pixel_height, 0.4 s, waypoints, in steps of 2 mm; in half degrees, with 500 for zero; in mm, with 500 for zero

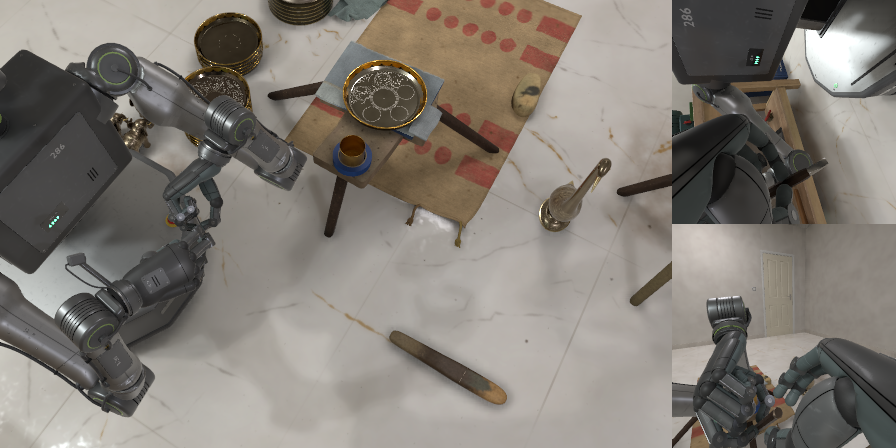R -291 1014 429, 9 71 69, 91 -34 23, 34, tips 18 30 148, 28 82 149, 7 82 149, -12 48 78, -25 47 71. L -283 1070 470, 14 64 -76, 99 -13 7, 0, tips 21 -43 128, 24 -66 130, 8 -54 74, -12 -51 66, -26 -50 60. Camera 1732, 0 91 42, 100 0 0

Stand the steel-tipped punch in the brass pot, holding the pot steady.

R189236353500501500492t500504499i500497499m500497499r500500500l501500500 L198232331t501488494i501513492r500500500l500500500
